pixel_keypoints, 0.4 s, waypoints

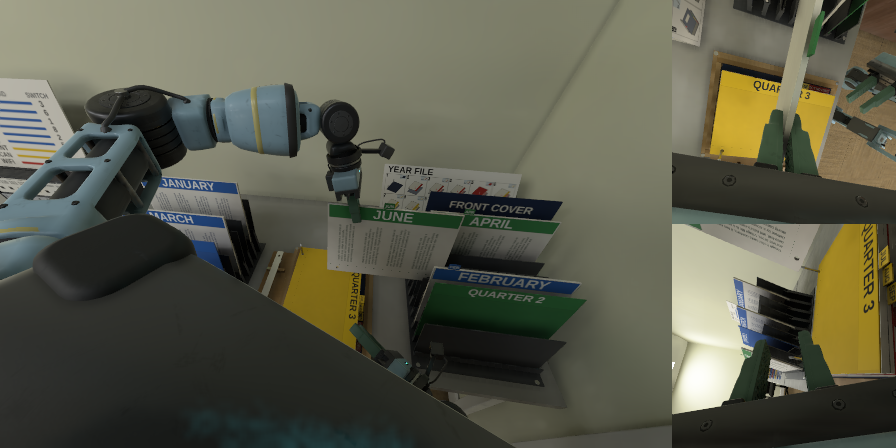R 50 233 519, -65 -50 58, 37 45 81, 30. L 47 -19 550, 22 82 54, -13 57 -81, 5. Base. Head 30 45. Camera 681, 0 -71 -71

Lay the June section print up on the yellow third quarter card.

R581691444527624458539619457 L470392492476472505479466493 B500500500
